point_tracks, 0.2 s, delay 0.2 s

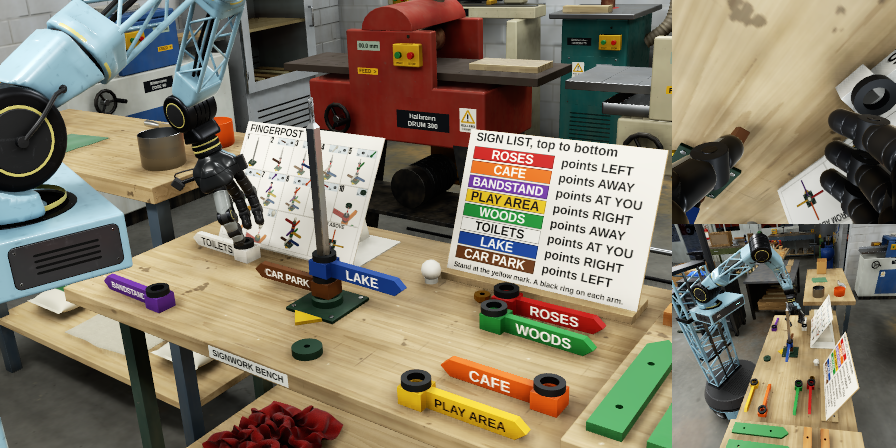R -205 8 1699, 34 89 31, 6 -35 93, 72, tips 0 -48 175, 30 46 178, 0 47 178, -30 46 178. Base. Camera 711, -7 -93 -36
0: (219.0, 176.4, 1.662)
1: (236.9, 234.2, 1.656)
2: (244.1, 219.2, 1.742)
3: (0.000, -0.048, 0.175)
4: (0.030, 0.046, 0.178)
5: (0.000, 0.047, 0.178)
6: (-0.030, 0.046, 0.178)
base: (0.000, 0.000, 0.000)

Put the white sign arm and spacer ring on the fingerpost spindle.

0: (217.9, 173.8, 1.773)
1: (224.4, 229.7, 1.756)
2: (249.9, 216.4, 1.827)
